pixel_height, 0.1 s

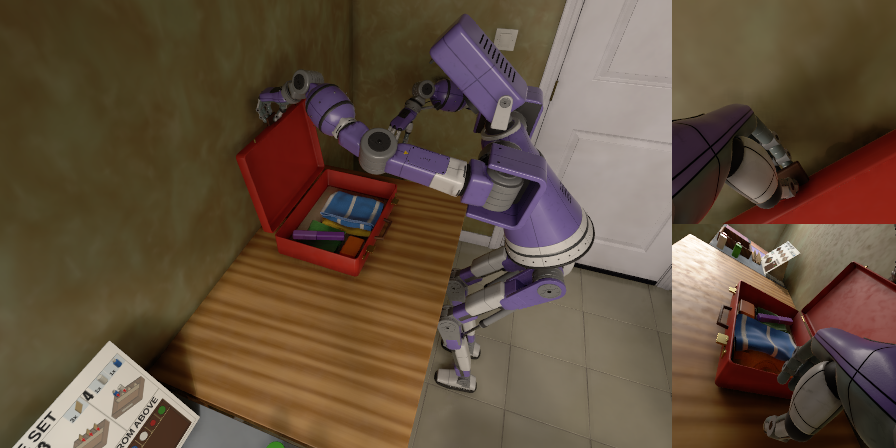R 214 827 1343, -12 98 -12, -73 -17 -66, 40, tips 15 19 125, 21 74 125, 4 74 125, -13 75 122. L -228 610 1190, -26 94 22, 87 33 -38, 4, tips 16 -34 124, 21 -54 125, 4 -53 126, -13 -54 122. Base. Camera 1009, -2 67 74, 100 3 0

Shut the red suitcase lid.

R398145182500500500499t500500500i500500500m500500500r500500500 L274116399500499500496t501491497i499505497m500505498r500502499 B500500500
